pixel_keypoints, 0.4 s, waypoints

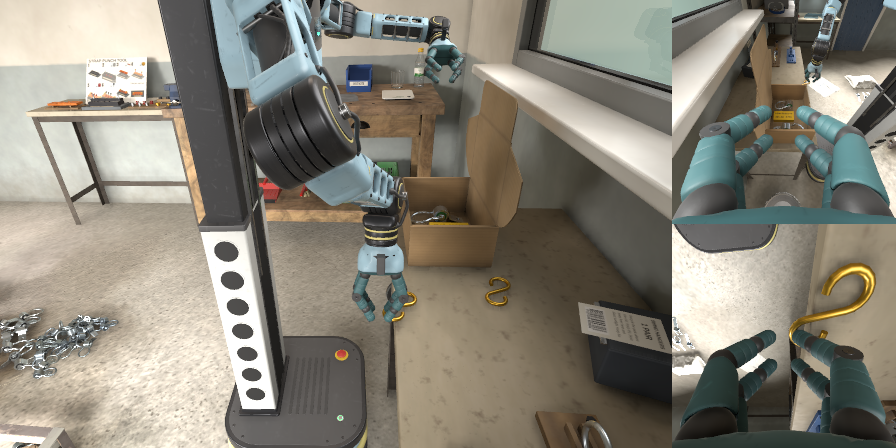R 82 162 735, 1 97 25, 99 2 -10, 16, tips 19 -16 131, 19 16 131, -19 16 131, -19 -16 131. L 303 -418 1078, -6 81 -58, -100 -1 9, 25, tips 18 21 132, 19 -21 131, -19 -20 131, -19 21 131. Base. Camera 1327, -4 -87 -49

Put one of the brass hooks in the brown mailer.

R545545509537634508552635509t500500500i500500501m500500500r500500500 L603239500600275500614274500t500500500i500500501m500500500r500500500 B500500500
